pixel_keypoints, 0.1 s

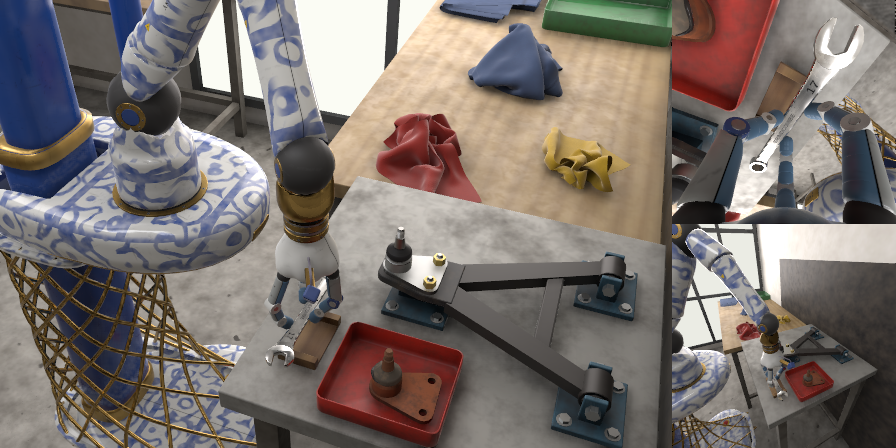R -40 128 1029, 0 80 60, -91 -25 33, 35, tips 0 -9 147, 27 19 147, -28 20 147. Base. Camera 801, 0 -78 -62

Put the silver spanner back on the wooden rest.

R470550515484649516460638511t500510495i500494499m500493499 B500500500
